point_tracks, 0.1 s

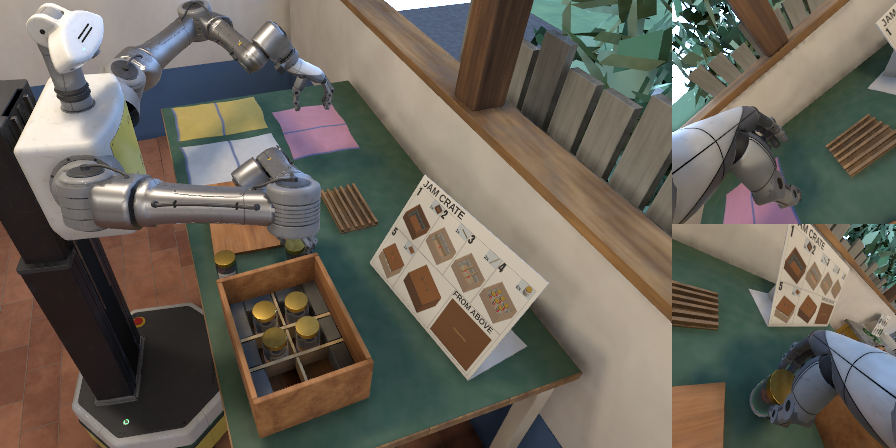R -109 53 1352, -2 73 68, 93 26 -25, 55, tips 13 14 134, 25 85 136, 6 85 136, -11 86 131. L -71 -354 1482, -2 73 68, -96 17 -22, 69, tips 12 -8 134, 25 -94 136, 6 -94 135, -11 -94 131. Base. Camera 1046, 2 -73 -68
0: (293.2, 209.5, 1.270)
1: (282.5, 238.8, 1.362)
2: (307.5, 246.1, 1.343)
3: (0.013, 0.014, 0.134)
4: (0.025, 0.085, 0.136)
5: (0.006, 0.085, 0.136)
6: (-0.011, 0.086, 0.131)
10: (310.8, 66.5, 1.400)
11: (296.5, 106.3, 1.472)
12: (325.6, 102.7, 1.492)
13: (0.012, -0.008, 0.134)
14: (0.025, -0.094, 0.136)
15: (0.006, -0.094, 0.135)
16: (-0.011, -0.094, 0.131)
base: (0.000, 0.000, 0.000)

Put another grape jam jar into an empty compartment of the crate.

0: (293.2, 209.5, 1.271)
1: (283.5, 239.1, 1.361)
2: (306.5, 245.8, 1.344)
3: (0.013, 0.016, 0.134)
4: (0.025, 0.080, 0.136)
5: (0.006, 0.085, 0.135)
6: (-0.011, 0.081, 0.131)
13: (0.012, -0.007, 0.134)
14: (0.024, -0.094, 0.136)
16: (-0.011, -0.095, 0.131)
